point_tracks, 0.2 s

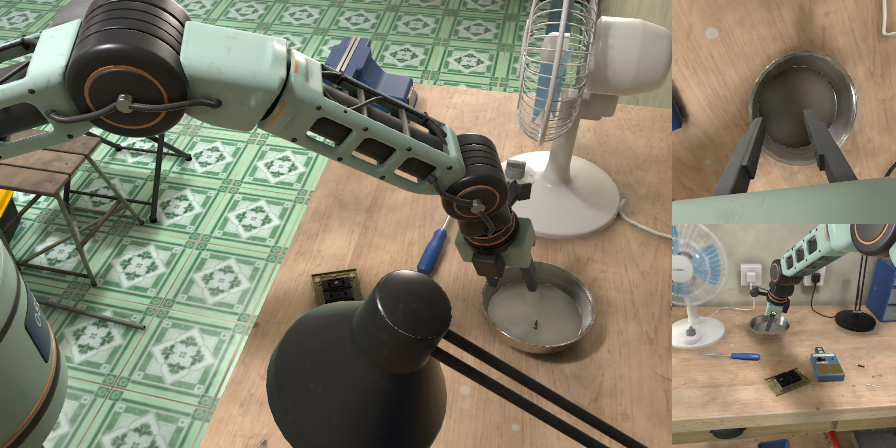R 242 83 937, 40 58 71, 85 7 -53, 43. Camera 775, -5 -72 -69
0: (492.0, 232.9, 0.852)
1: (490.2, 281.0, 0.953)
2: (535.7, 286.2, 0.920)

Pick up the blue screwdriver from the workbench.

0: (455.9, 216.1, 0.877)
1: (445.6, 253.9, 0.991)
2: (494.3, 263.2, 0.960)
